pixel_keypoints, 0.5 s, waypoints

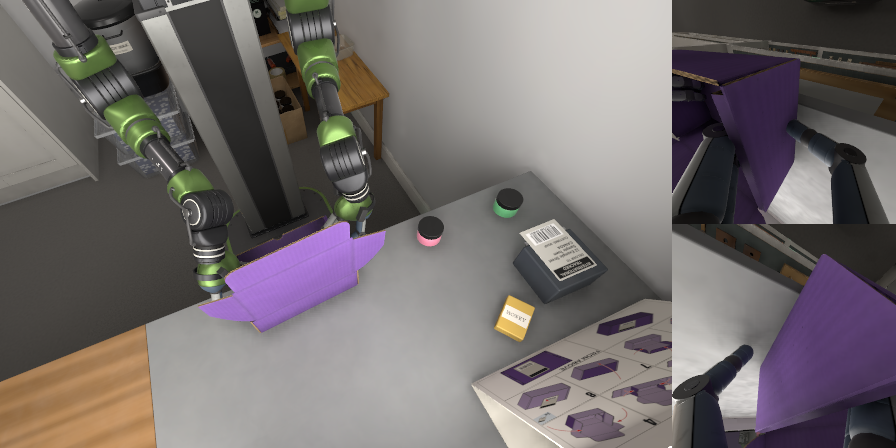R -193 170 787, 43 66 62, 57 -73 38, 68, tips 0 -43 145, 12 42 146, -12 42 146. L 6 53 835, -30 81 51, 86 0 51, 7, tips 0 11 142, 12 -13 145, -12 -13 145. Base. Camera 753, -8 -55 -83

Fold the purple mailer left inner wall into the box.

R382565512401637508429588512t500500500i500507503m500500500 L495476469504530492491538497t500505500i500496500m500496500 B500500500
